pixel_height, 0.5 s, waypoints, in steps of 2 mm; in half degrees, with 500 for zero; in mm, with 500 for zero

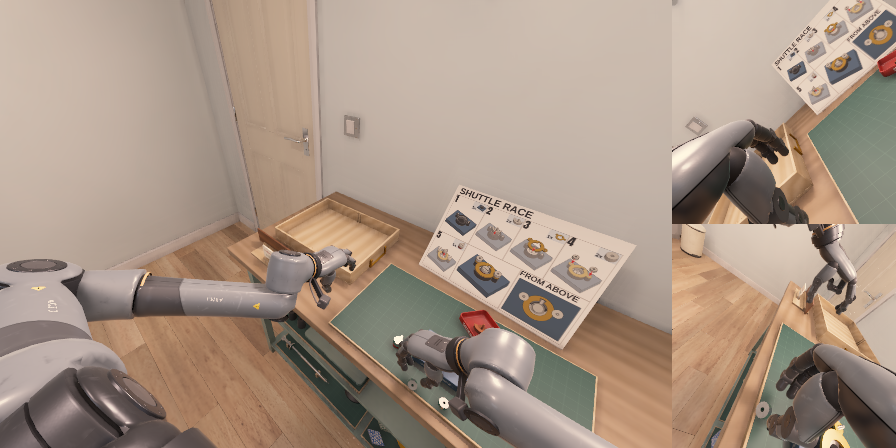R 174 581 268, 0 100 -1, -60 1 80, 30, tips 17 24 123, 26 70 125, 6 70 124, -13 40 67. L 8 514 484, 13 94 32, -64 33 -70, 69, tips 16 -4 124, 27 -89 125, 6 -89 125, -13 -40 67. Camera 1440, 0 57 82, 100 0 0

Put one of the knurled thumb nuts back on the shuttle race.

R414371429501499499499t500500500i500500500m500499500r500500500 L338276463500500500501t500500500i500500500m500500500r500500500
